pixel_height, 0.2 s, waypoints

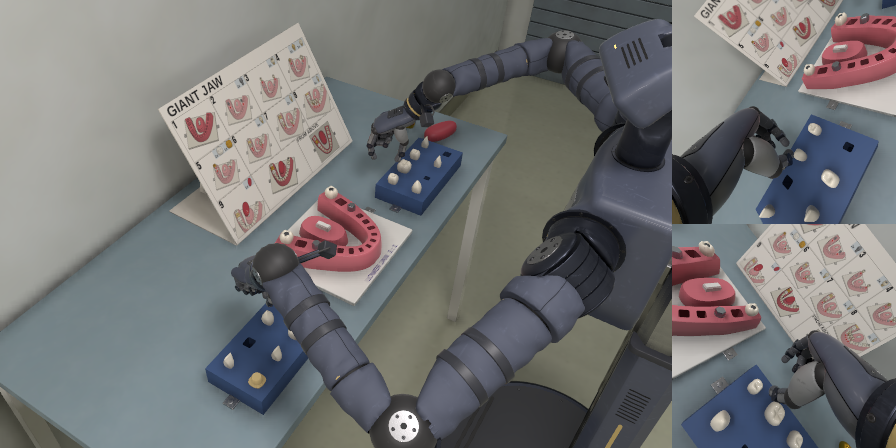R 127 908 1235, -1 100 0, -99 -1 16, 26, tips 15 18 124, 15 75 126, 6 43 74, -10 40 66, -22 39 59. L -125 907 777, 0 100 1, 46 0 -89, 0, tips 16 -38 121, 17 -58 123, 6 -43 72, -10 -40 64, -21 -39 57. Base. Camera 1020, 0 68 74, 100 -1 0

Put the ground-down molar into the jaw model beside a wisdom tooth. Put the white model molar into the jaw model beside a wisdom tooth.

R397151109500527500501t500500500i500500500m500500499r500500500l500500500 L261322111499474500513t499511503i499490502m500500502r500500502l500501502 B500500500
